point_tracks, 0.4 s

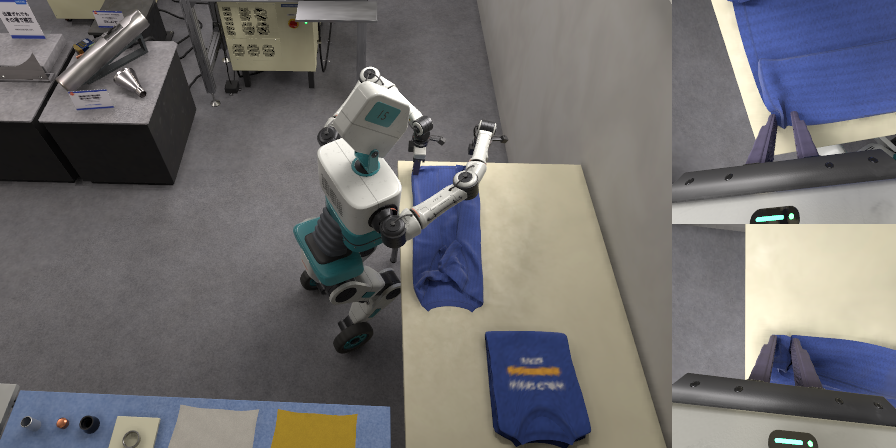R 584 -222 2114, 3 56 83, -9 83 -55, 26. L 343 -235 2127, 3 56 83, -11 82 -56, 25. Base. Camera 2446, -2 -56 -83
0: (477.9, 152.1, 2.014)
1: (471.6, 166.9, 2.127)
2: (472.3, 175.3, 2.101)
10: (418.0, 149.2, 2.028)
11: (414.8, 172.4, 2.114)
12: (415.0, 164.3, 2.139)
base: (0.000, 0.000, 0.000)

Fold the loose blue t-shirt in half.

0: (478.1, 153.5, 2.014)
1: (471.9, 169.5, 2.123)
2: (472.4, 175.7, 2.104)
10: (418.1, 150.8, 2.028)
11: (414.7, 173.1, 2.117)
12: (414.8, 166.9, 2.137)
